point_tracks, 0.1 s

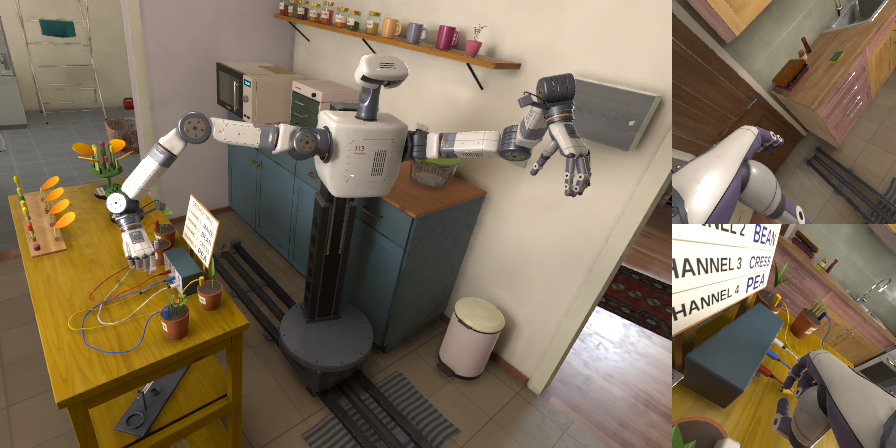R -585 148 1239, -6 88 48, 63 41 -66, 5, tips 17 33 105, 18 62 107, 7 44 67, -10 40 59, -21 39 54. L 532 -106 973, -13 86 49, -32 -51 80, 96, tips 15 12 123, 21 -106 124, 4 -106 125, -13 -107 122, -28 -104 102. Base. Camera 857, 12 -86 -49
0: (141.8, 237.2, 1.182)
1: (147.0, 268.1, 1.247)
2: (149.5, 272.1, 1.231)
3: (0.017, 0.033, 0.105)
4: (0.018, 0.062, 0.107)
5: (0.007, 0.044, 0.067)
6: (-0.010, 0.040, 0.059)
7: (-0.021, 0.039, 0.054)
10: (571.3, 132.4, 0.914)
11: (533.7, 170.4, 1.020)
12: (569.7, 190.2, 0.927)
13: (0.015, 0.012, 0.123)
14: (0.021, -0.106, 0.124)
15: (0.004, -0.106, 0.125)
16: (-0.013, -0.107, 0.122)
17: (-0.028, -0.104, 0.102)
base: (0.000, 0.000, 0.000)

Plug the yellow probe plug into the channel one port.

0: (133.5, 243.9, 1.187)
1: (138.2, 273.3, 1.256)
2: (141.3, 277.6, 1.240)
3: (0.018, 0.032, 0.106)
4: (0.017, 0.062, 0.107)
5: (0.006, 0.044, 0.073)
6: (-0.010, 0.040, 0.062)
7: (-0.022, 0.039, 0.056)
10: (571.0, 132.5, 0.913)
11: (533.5, 170.5, 1.019)
12: (569.4, 190.3, 0.926)
